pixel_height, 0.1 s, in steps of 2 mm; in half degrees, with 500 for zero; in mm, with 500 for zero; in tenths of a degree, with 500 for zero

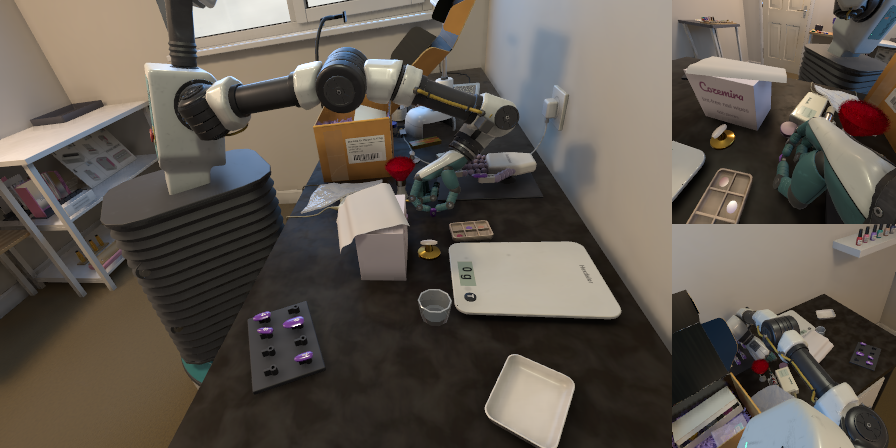R 141 431 647, -14 86 -49, -98 -4 22, 1, tips 17 34 106, 18 58 108, 6 44 68, -10 41 60, -21 40 55. Base. Camera 1195, -9 55 83, 99 16 0

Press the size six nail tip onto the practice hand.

R432213382489498502499t501502499i500498499m500500500r500500500l500500500 B500500500
